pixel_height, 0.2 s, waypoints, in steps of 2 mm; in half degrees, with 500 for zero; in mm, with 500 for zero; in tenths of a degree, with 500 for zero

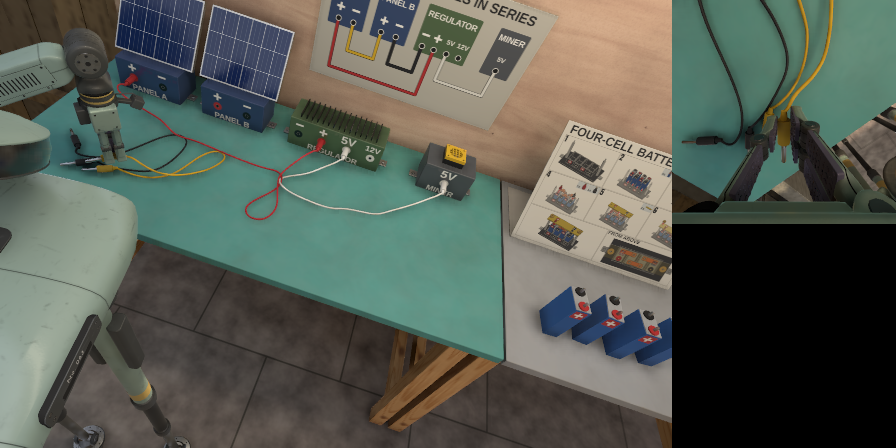R -378 723 727, 0 100 0, 52 0 -86, 16. Base. Camera 1761, 16 76 63, 98 -21 0

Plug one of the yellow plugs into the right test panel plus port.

R132136528501558500484 B500500500
